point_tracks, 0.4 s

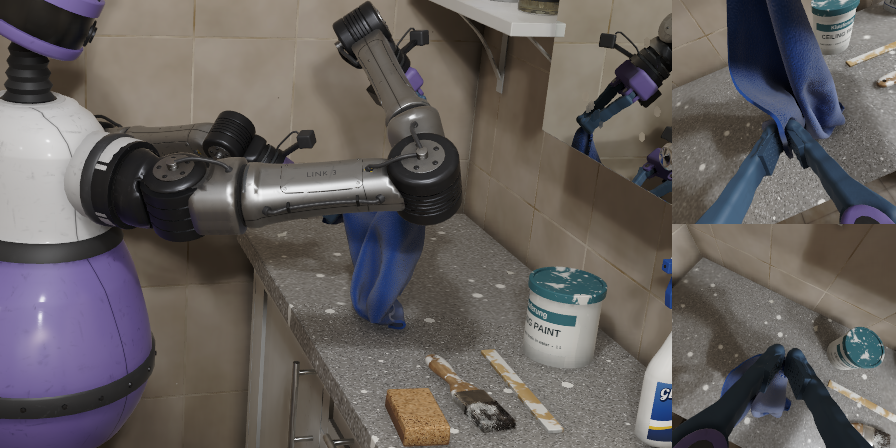R 146 -162 1809, 51 61 60, 51 35 -79, 2. L -9 -21 1861, 78 56 28, 10 34 -94, 2. Camera 1674, 7 -94 -33
0: (389.6, 71.1, 1.737)
1: (421.5, 120.8, 1.818)
2: (429.2, 124.6, 1.801)
10: (272.2, 169.4, 1.827)
11: (330.4, 212.8, 1.851)
12: (329.2, 208.4, 1.871)

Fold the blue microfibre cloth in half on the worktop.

0: (425.9, 75.9, 1.726)
1: (456.4, 125.9, 1.807)
2: (464.2, 129.3, 1.791)
10: (268.9, 129.0, 1.768)
11: (327.7, 176.5, 1.788)
12: (327.1, 172.8, 1.807)
